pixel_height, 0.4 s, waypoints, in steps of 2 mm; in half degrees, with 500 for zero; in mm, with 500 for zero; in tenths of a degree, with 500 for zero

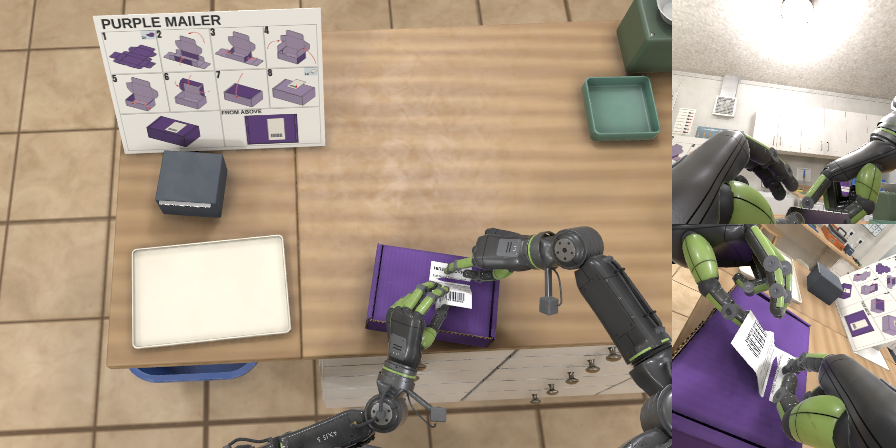R 278 1308 419, -6 100 0, -95 -6 29, 0, tips 33 78 94, 29 110 121, 5 40 64, -10 38 59, -22 37 55. L 192 1259 360, 63 23 74, 33 79 -52, 18, tips 15 -29 124, 23 -62 125, 6 -62 126, -10 -40 66, -22 -39 60. Base. Camera 2286, 0 93 37, 100 0 0

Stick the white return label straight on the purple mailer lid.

R482274487500500499500t500500500i499494502m500500500r499500500l500500500 L439302513t500500500i500500500m500499500r500500500l500500500 B500500500
